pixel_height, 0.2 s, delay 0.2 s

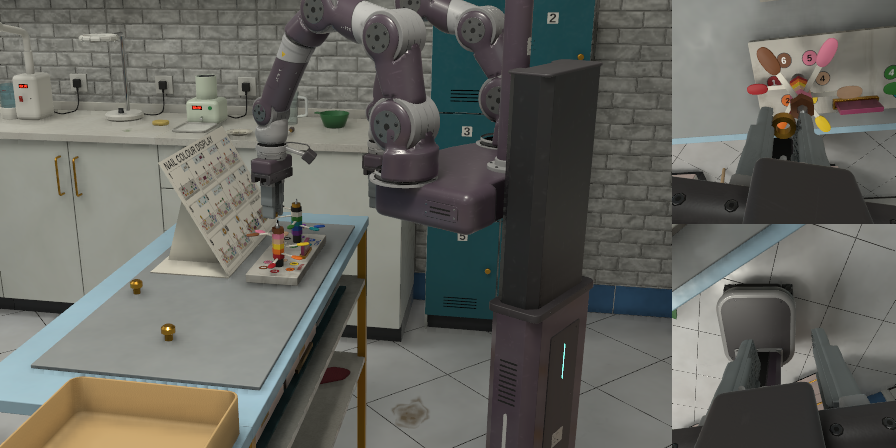R 107 574 1958, -1 100 0, 51 0 86, 48. L -144 531 1735, -2 100 -1, 47 2 88, 21. Base. Camera 698, 0 31 95, 100 1 0

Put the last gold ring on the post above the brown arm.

R380199125500500500500 L276209164501503499494 B500500500
